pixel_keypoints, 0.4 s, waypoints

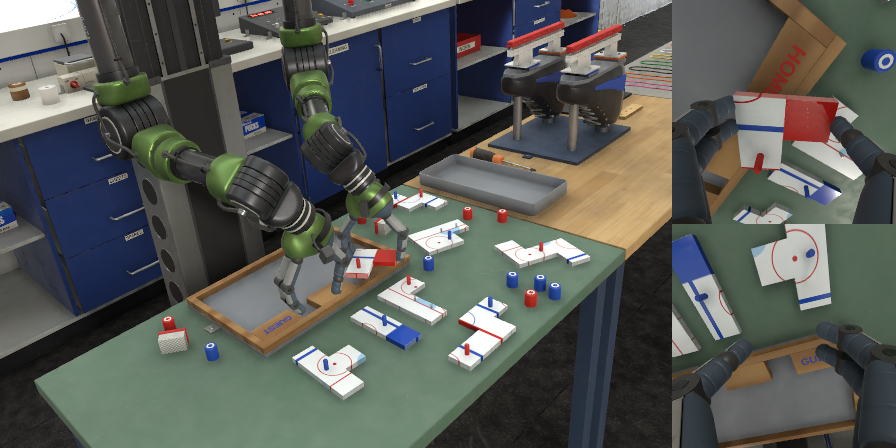R -33 120 1071, 11 88 46, -85 32 -42, 58, tips 0 -38 145, 12 37 146, -12 37 146. L 77 57 1250, 12 88 47, 95 4 -31, 83, tips 0 51 145, 12 -50 146, -12 -49 146. Base. Camera 693, -10 -88 -46

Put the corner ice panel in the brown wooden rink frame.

R471512500500590501459618499t500500500i500500500m500500500 L500479516523569504492548525t500475498i500520499m500519499 B499500500
